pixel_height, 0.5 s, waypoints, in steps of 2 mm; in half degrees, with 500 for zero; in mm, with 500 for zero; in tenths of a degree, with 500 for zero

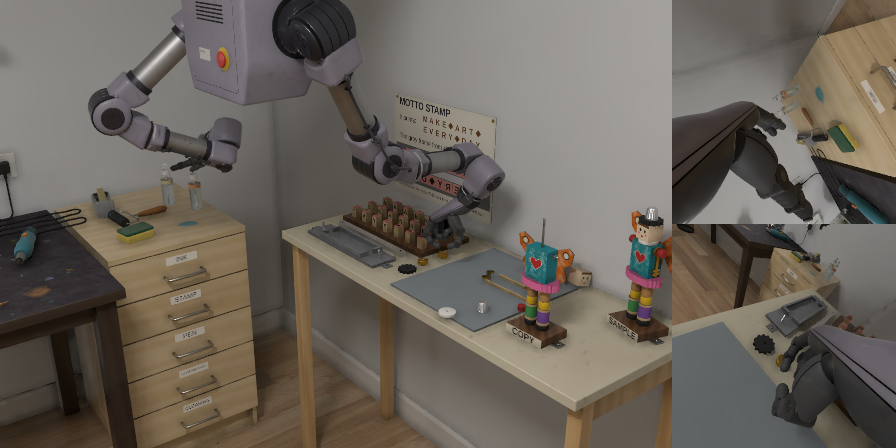R 254 784 1790, 1 99 -14, -82 9 57, 7, tips 16 31 109, 22 62 109, 5 44 74, -11 40 66, -27 38 59. L -443 631 2058, -90 42 10, -22 -24 -95, 96, tips 15 12 123, 26 -105 124, 5 -106 125, -16 -106 122, -40 -102 103. Base. Camera 1643, -1 37 93, 100 3 0

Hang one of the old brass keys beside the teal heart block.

R444248430500500500501t500500500i500500500m500500499r500500500l500500500 L183166506500500500500 B557413501
